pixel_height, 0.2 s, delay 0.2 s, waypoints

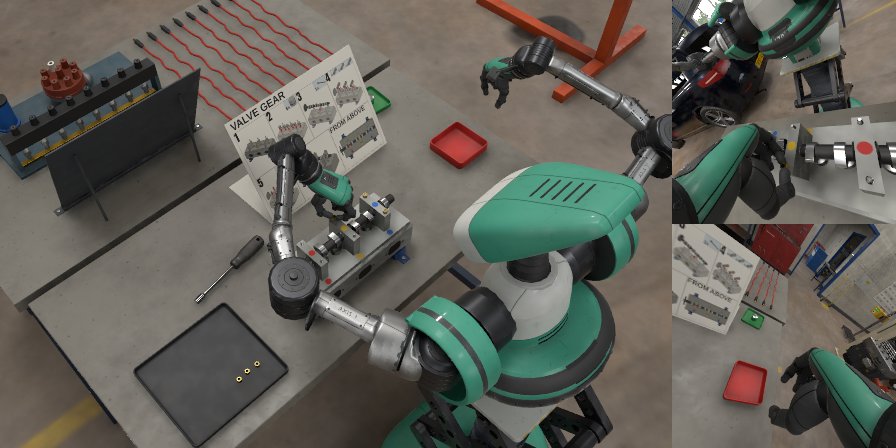R 364 1153 1266, 0 100 -1, -43 1 90, 22, tips 15 21 124, 16 72 125, 6 44 74, -10 40 66, -21 39 60. L -25 1249 966, -1 100 0, -98 -1 20, 0, tips 18 -35 105, 19 -56 108, 7 -44 67, -10 -40 59, -21 -40 53. Base. Camera 1404, -1 80 61, 100 2 0

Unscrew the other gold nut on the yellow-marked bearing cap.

R491096251500499500500t500500500i500500500m500500500r500500500l500500500 L333218156500395500501t501494497i501508496m500499496r500499498l500499497 B500501500
